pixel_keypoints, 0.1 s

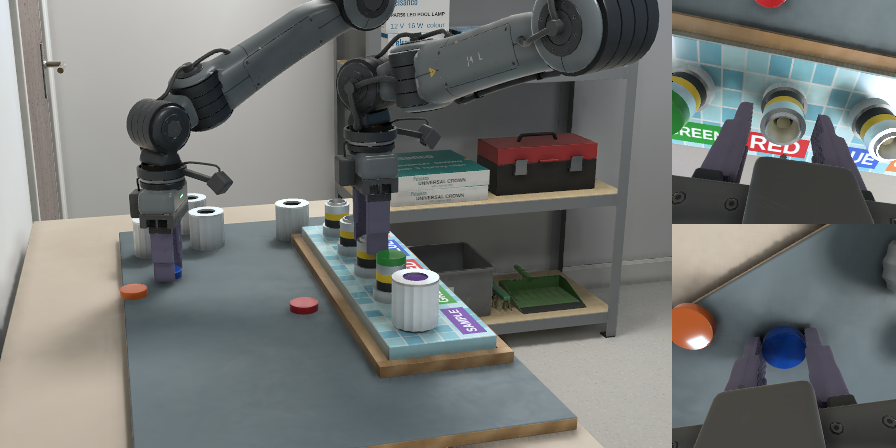R -243 63 1341, 1 96 29, 6 -29 95, 37. L 47 19 1253, 1 96 29, -24 -27 93, 53. Base. Camera 474, -1 -96 -29

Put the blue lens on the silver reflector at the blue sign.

R346421497347549500354532494 L529373494522493494537515494 B500500500
